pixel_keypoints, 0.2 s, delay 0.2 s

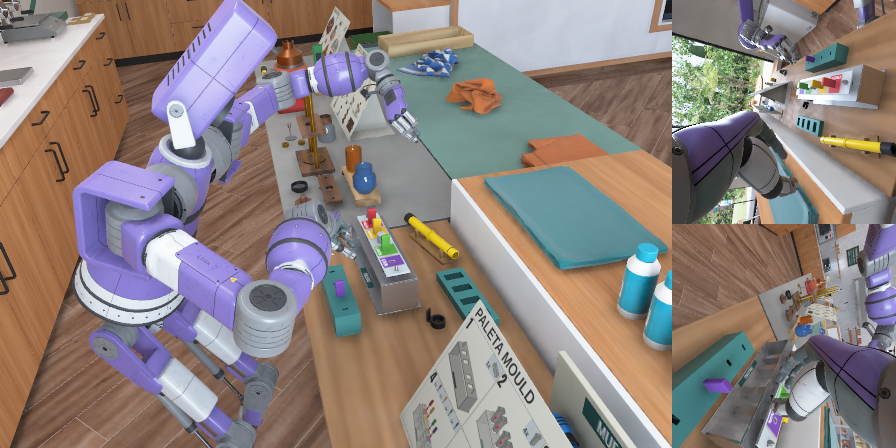R 31 60 1328, 63 57 52, -23 -50 83, 21, tips 15 29 124, 24 65 125, 6 65 125, -10 40 66. L 215 -242 1557, 68 68 25, 23 -53 82, 16, tips 15 -25 125, 15 -69 125, 6 -43 74, -10 -40 66. Base. Camera 926, -8 -85 -53

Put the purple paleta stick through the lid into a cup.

R466524497502576495497559499t500500500i500500500m500500500r500500500 L548318500578363498577369502t500500500i500500500m500500500r500500499 B500500500
